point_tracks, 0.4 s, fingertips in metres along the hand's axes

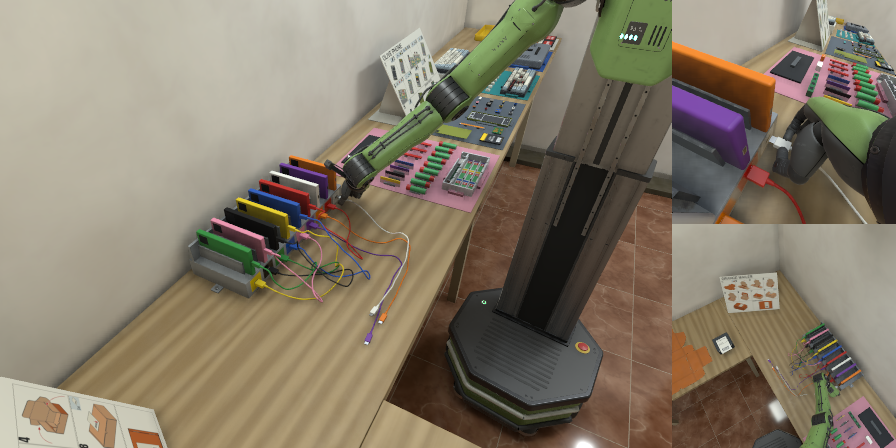R 25 -70 1309, -34 67 66, 42 -52 74, 5, tips 19 32 107, 18 59 108, 7 46 62, -10 43 55. Base. Camera 789, -2 -78 -63
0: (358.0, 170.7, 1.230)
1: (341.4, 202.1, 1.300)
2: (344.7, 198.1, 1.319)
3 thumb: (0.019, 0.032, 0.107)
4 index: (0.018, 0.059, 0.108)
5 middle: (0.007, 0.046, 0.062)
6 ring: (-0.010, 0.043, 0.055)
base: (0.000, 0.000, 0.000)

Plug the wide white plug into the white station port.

0: (355.1, 169.8, 1.231)
1: (340.5, 201.3, 1.304)
2: (343.2, 198.0, 1.319)
3 thumb: (0.019, 0.041, 0.103)
4 index: (0.019, 0.050, 0.103)
